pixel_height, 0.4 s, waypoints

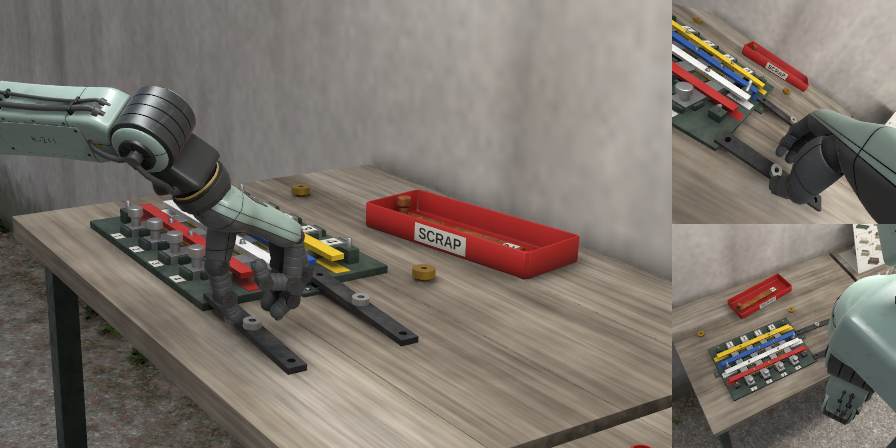R -91 471 1190, -1 100 5, 86 -1 50, 32, tips 19 31 149, 31 82 150, 8 82 150, -13 48 79. Base. Camera 501, 0 30 95, 100 -1 0

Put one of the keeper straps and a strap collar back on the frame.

R252321007500500500474t500508500i500493500m500490500r500500500 B500500500
